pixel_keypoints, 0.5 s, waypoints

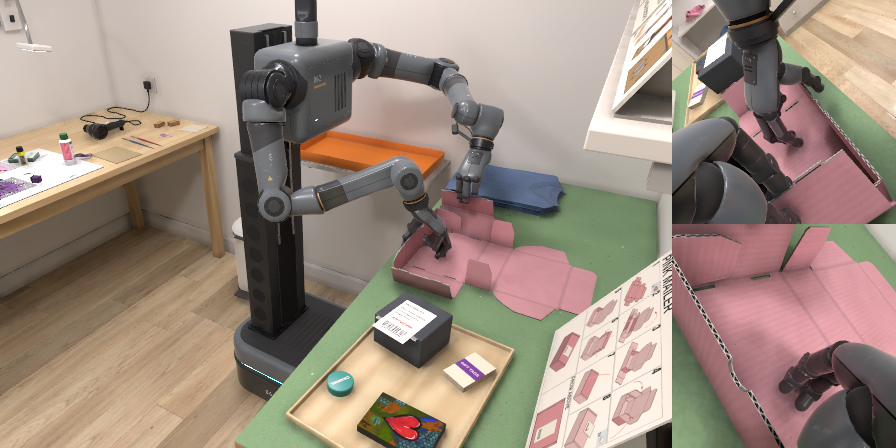R 231 64 1354, -24 83 50, 97 26 3, 77, tips 17 1 124, 28 97 124, 6 93 124, -13 41 66. L 361 -76 1412, 6 83 56, 48 -51 71, 0, tips 16 -40 123, 24 -53 125, 6 -54 124, -13 -41 57. Base. Camera 741, 1 -87 -49

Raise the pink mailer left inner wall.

R599484505567532504597547506t500501500i499496501m500501500r500500500 L626410483624463488622469488t506469484i498520490m500515491r500498499 B500500500
